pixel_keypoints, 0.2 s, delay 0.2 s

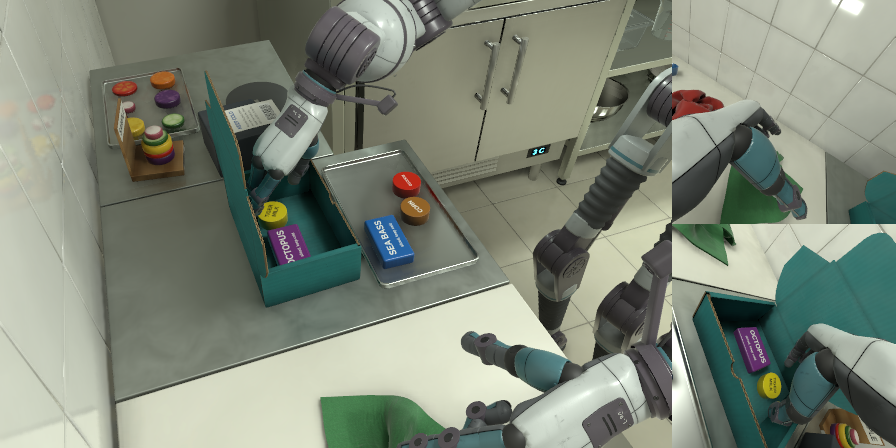R -97 -53 903, -24 55 80, -61 56 -56, 47, tips 21 12 153, 21 103 155, 9 54 92. L 106 168 542, -69 6 72, 55 -60 58, 83, tips 21 14 152, 22 -125 154, 8 -54 93. Base. Camera 670, -1 -71 -71

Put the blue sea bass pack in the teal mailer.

R485329457493409454459436452t500500500i500500500m500500500 L730793500631696503582825498t500500500i500496498m500500501 B500500500
